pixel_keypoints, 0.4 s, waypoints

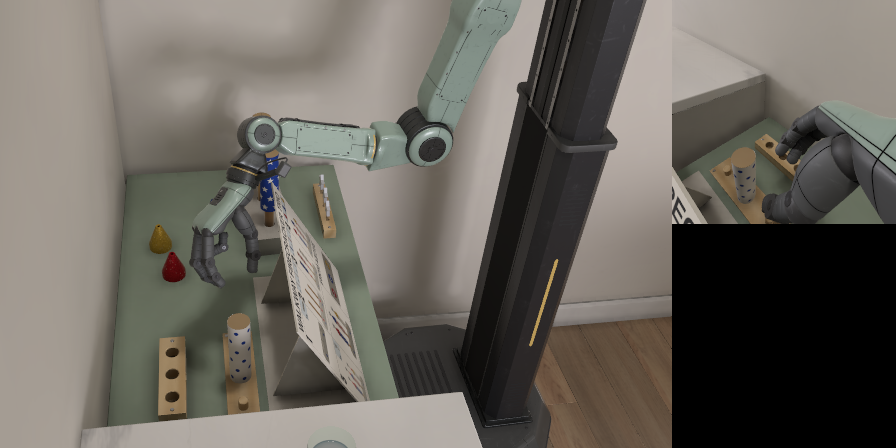R -192 88 1453, 20 94 27, -84 31 -45, 52, tips 19 20 149, 31 91 150, 9 92 150, -13 48 79. Base. Camera 1195, 5 -78 -63

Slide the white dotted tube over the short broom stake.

R380535470416613474381637471t500500500i500499500m500500500r500500499 B500500500
